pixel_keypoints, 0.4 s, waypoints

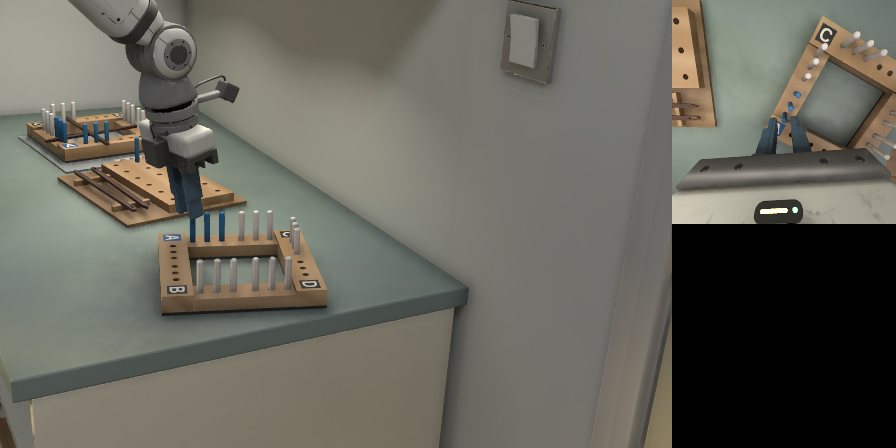R -203 -24 1222, 8 88 47, 70 29 -66, 18. Base. Camera 1303, 5 -93 -36

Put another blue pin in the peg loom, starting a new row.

R338306534341417534360426539 B500500500
